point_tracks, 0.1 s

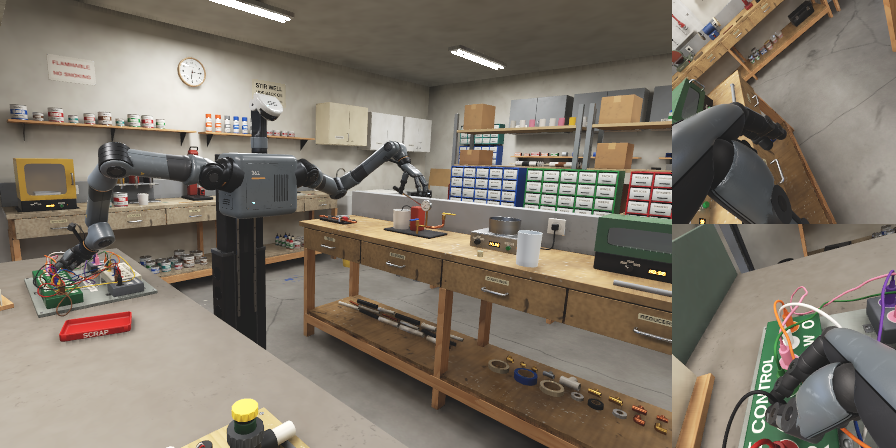R -1023 170 1401, -60 71 -38, -51 3 86, 0, tips 19 35 124, 24 51 125, 6 44 67, -13 40 59. L 348 -146 1784, -3 99 17, -69 -14 72, 96, tips 17 13 122, 29 -106 123, 6 -107 125, -18 -107 121. Base. Camera 503, 2 -99 -17
0: (81.6, 245.6, 1.446)
1: (53.3, 269.9, 1.392)
2: (54.0, 269.5, 1.410)
3: (0.019, 0.035, 0.124)
4: (0.024, 0.051, 0.125)
5: (0.006, 0.044, 0.067)
6: (-0.013, 0.040, 0.059)
10: (411.7, 165.4, 1.764)
11: (400.0, 190.6, 1.826)
12: (420.7, 192.6, 1.743)
13: (0.017, 0.013, 0.122)
14: (0.029, -0.106, 0.123)
15: (0.006, -0.107, 0.125)
16: (-0.018, -0.107, 0.121)
base: (0.000, 0.000, 0.000)

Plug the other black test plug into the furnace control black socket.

0: (80.6, 249.0, 1.446)
1: (52.8, 273.8, 1.393)
2: (53.5, 273.3, 1.410)
3: (0.018, 0.051, 0.119)
4: (0.023, 0.038, 0.119)
5: (0.006, 0.044, 0.065)
6: (-0.013, 0.041, 0.057)
10: (410.3, 164.3, 1.762)
11: (398.9, 189.6, 1.823)
12: (419.5, 191.6, 1.740)
base: (0.000, 0.000, -0.001)
